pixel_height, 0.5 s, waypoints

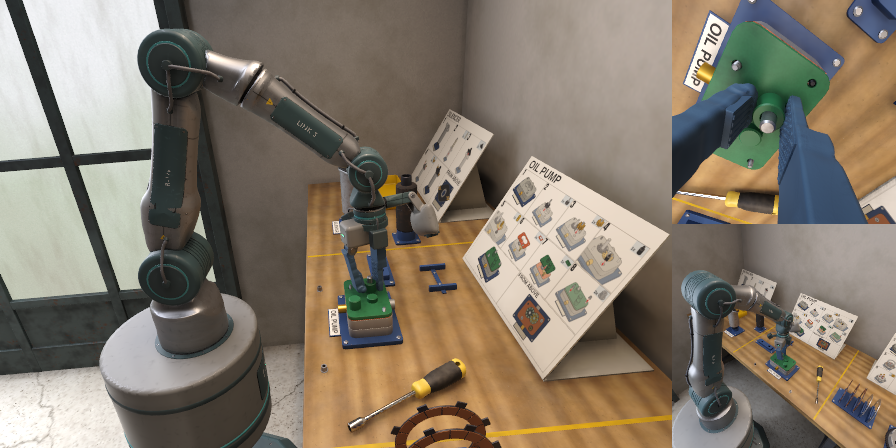R 48 494 759, 3 100 -6, 94 -1 34, 25. Base. Camera 569, -3 42 91, 100 7 0

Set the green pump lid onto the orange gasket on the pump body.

R375282075500500500511 B500500500
